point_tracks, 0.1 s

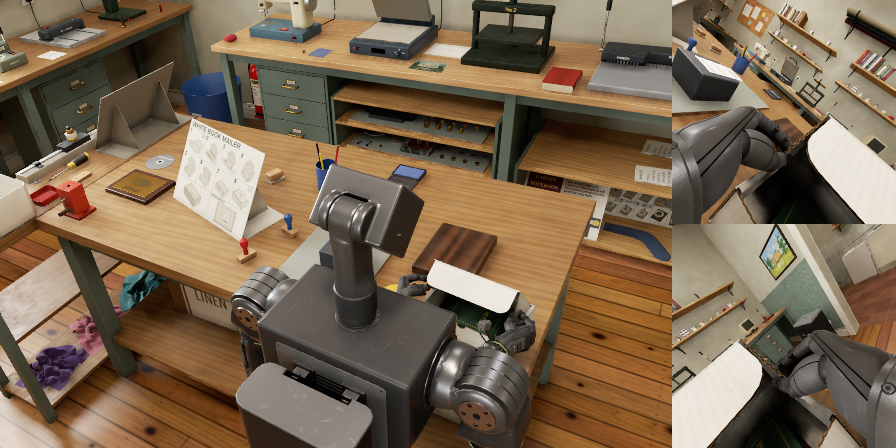R 429 218 1411, 12 -43 89, 99 -1 -14, 2, tips 12 33 104, 19 47 107, 5 48 106, -10 44 103, -22 43 91. L 241 151 1530, 92 -13 37, 38 52 -76, 1, tips 8 -35 104, 18 -47 105, 9 -49 107, -11 -44 103, -23 -40 91. Base. Camera 1155, -7 -81 -58
0: (523.7, 346.2, 1.304)
1: (510.8, 314.8, 1.412)
2: (520.5, 314.9, 1.409)
3: (0.012, 0.033, 0.104)
4: (0.019, 0.047, 0.107)
5: (0.005, 0.048, 0.106)
6: (-0.010, 0.044, 0.103)
7: (-0.022, 0.043, 0.091)
10: (387.4, 289.5, 1.485)
11: (430.8, 283.9, 1.522)
12: (426.8, 279.1, 1.538)
13: (0.008, -0.035, 0.104)
14: (0.018, -0.047, 0.105)
15: (0.009, -0.049, 0.107)
16: (-0.011, -0.044, 0.103)
17: (-0.023, -0.040, 0.091)
base: (0.000, 0.000, 0.000)

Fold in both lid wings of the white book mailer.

0: (525.1, 350.3, 1.307)
1: (509.6, 319.7, 1.416)
2: (518.2, 319.5, 1.415)
3: (0.016, 0.063, 0.089)
4: (0.016, 0.025, 0.096)
5: (0.004, 0.030, 0.096)
6: (-0.009, 0.038, 0.100)
7: (-0.023, 0.043, 0.091)
10: (385.8, 291.4, 1.493)
11: (429.8, 287.6, 1.526)
12: (426.2, 282.9, 1.541)
13: (0.016, -0.064, 0.088)
14: (0.016, -0.029, 0.098)
15: (0.005, -0.033, 0.099)
16: (-0.009, -0.037, 0.099)
